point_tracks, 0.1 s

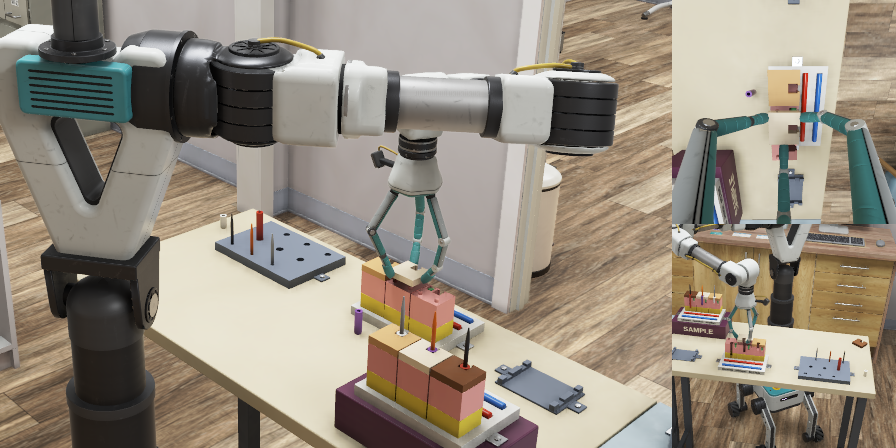R 120 74 1708, -3 90 43, 97 -9 24, 51, tips 0 -32 199, 28 16 199, -28 16 199. Base. Camera 902, 3 -90 -42
0: (413.0, 201.5, 1.657)
1: (388.0, 270.8, 1.700)
2: (429.5, 266.6, 1.717)
3: (0.000, -0.032, 0.199)
4: (0.028, 0.016, 0.199)
5: (-0.028, 0.016, 0.199)
base: (0.000, 0.000, 0.000)

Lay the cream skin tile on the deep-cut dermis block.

0: (411.7, 202.3, 1.659)
1: (390.6, 271.0, 1.704)
2: (423.6, 267.8, 1.717)
3: (0.000, -0.020, 0.196)
4: (0.014, 0.005, 0.194)
5: (-0.015, 0.009, 0.196)
